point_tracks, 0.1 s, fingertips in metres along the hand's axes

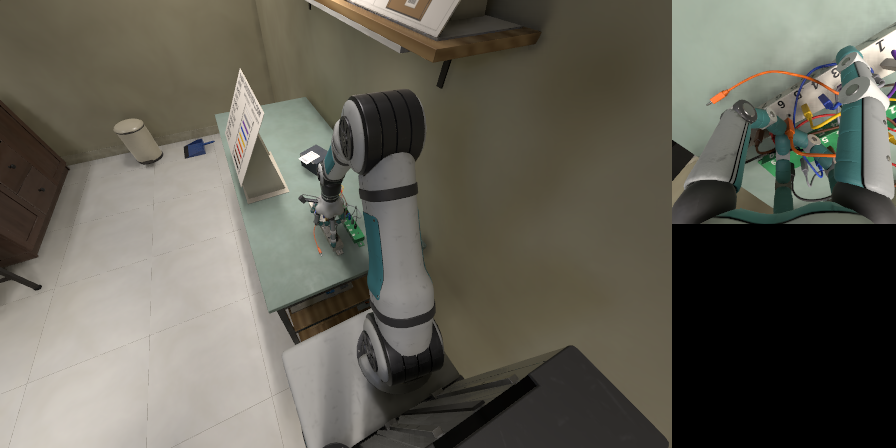R -25 0 933, -4 61 79, 88 -35 31, 2, tips 0 -9 133, 89 -29 145, 6 11 134, -4 4 129, -89 -29 145. Base. Head -25 51. Camera 780, 0 -63 -78
0: (329.0, 201.5, 0.839)
1: (325.8, 223.9, 0.930)
2: (331.0, 221.9, 0.937)
3 thumb: (0.000, -0.009, 0.133)
4 index: (0.089, -0.029, 0.145)
5 middle: (0.006, 0.011, 0.134)
6 ring: (-0.004, 0.004, 0.129)
7 little: (-0.089, -0.029, 0.145)
base: (0.000, 0.000, 0.000)
head: (-0.438, 0.893)

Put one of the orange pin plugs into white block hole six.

0: (330.4, 200.3, 0.846)
1: (327.3, 222.5, 0.938)
2: (331.9, 220.7, 0.944)
3 thumb: (0.000, 0.000, 0.125)
5 middle: (0.001, 0.001, 0.126)
6 ring: (-0.002, 0.002, 0.127)
7 little: (-0.090, -0.029, 0.145)
